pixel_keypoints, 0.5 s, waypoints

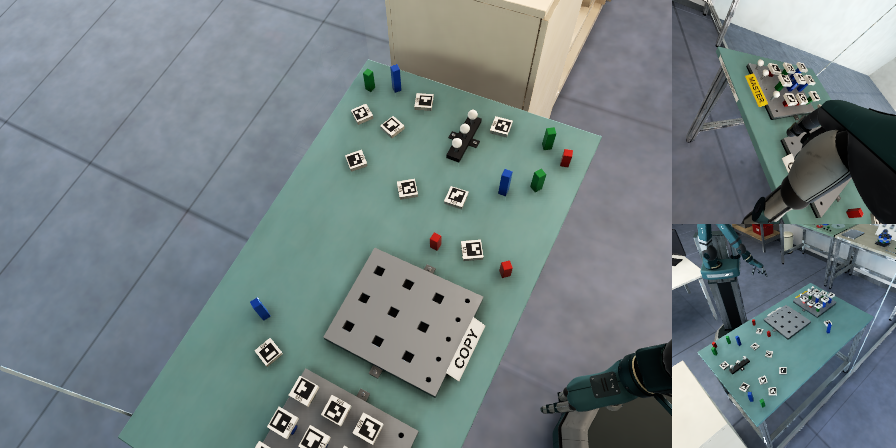R 418 311 1009, 15 46 88, -99 12 11, 72, tips 15 -12 123, 16 105 124, 6 44 74. Base. Camera 1322, -15 -45 -88

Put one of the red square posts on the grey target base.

R745718537753744532709743533t500511501i499489501m500500500
